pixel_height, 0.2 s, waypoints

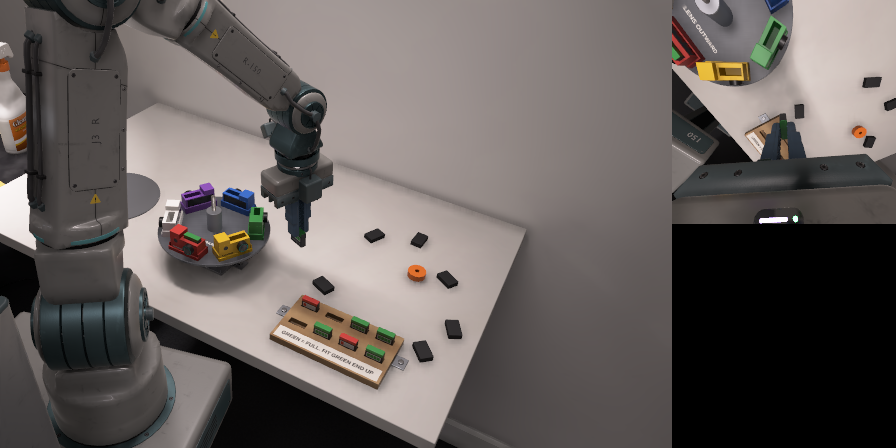R -14 616 791, 5 100 0, 78 -4 63, 9. Camera 759, 5 61 79, 100 -8 0

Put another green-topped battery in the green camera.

R262189161498549493491
